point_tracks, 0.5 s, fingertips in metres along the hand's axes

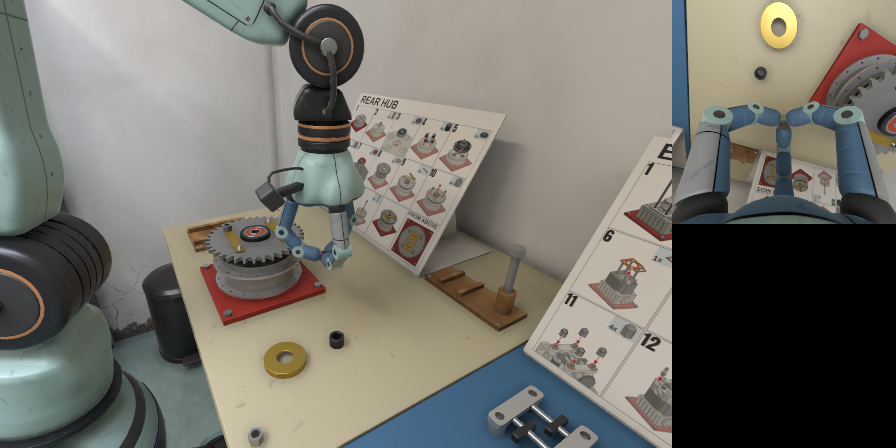R -15 48 470, -1 91 42, -40 -38 83, 9, tips 0 -13 132, 10 6 132, -11 6 132. Base. Camera 345, 1 -91 -42
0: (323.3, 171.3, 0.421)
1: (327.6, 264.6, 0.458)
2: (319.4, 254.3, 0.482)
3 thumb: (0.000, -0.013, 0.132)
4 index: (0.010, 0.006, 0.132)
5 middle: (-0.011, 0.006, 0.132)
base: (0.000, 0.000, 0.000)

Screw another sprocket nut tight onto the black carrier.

0: (272.0, 155.1, 0.452)
1: (283.9, 239.7, 0.501)
2: (270.3, 238.5, 0.503)
3 thumb: (0.000, -0.010, 0.130)
4 index: (0.007, 0.003, 0.129)
5 middle: (-0.007, 0.004, 0.129)
